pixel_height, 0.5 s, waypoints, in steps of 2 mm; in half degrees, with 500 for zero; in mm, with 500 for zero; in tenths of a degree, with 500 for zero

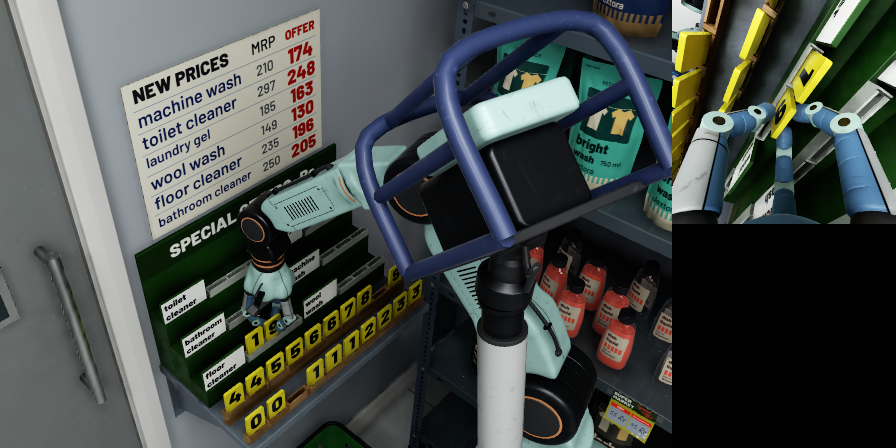R -124 996 936, -1 100 0, -73 -1 69, 19, tips 0 -19 147, 14 8 146, -15 9 147. Base. Camera 1954, 0 63 78, 100 0 0

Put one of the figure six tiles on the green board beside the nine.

R280307495500500500507t500498499i504502500m497502500 B500500500
